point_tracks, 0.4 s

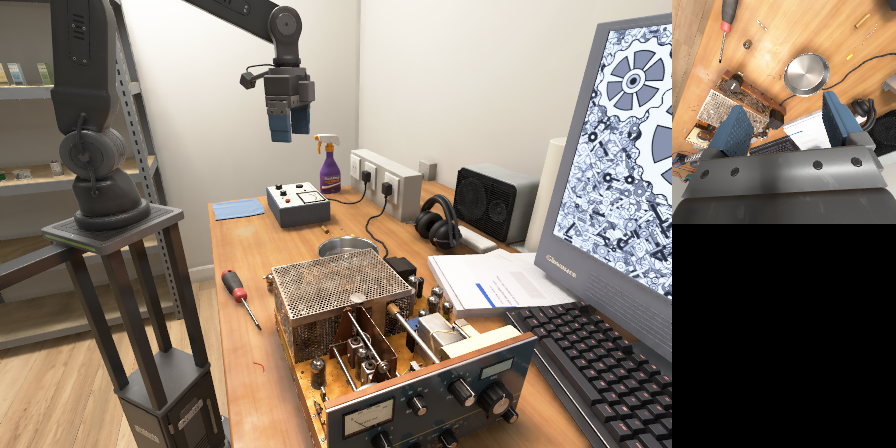R -89 -185 677, 1 91 42, 31 -40 86, 81. Camera 435, -1 -91 -41
0: (286.3, 64.4, 0.626)
1: (279.1, 135.1, 0.633)
2: (300.4, 126.7, 0.720)

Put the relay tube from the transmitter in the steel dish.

0: (291.3, 82.4, 0.549)
1: (292.1, 159.4, 0.575)
2: (299.4, 152.3, 0.623)
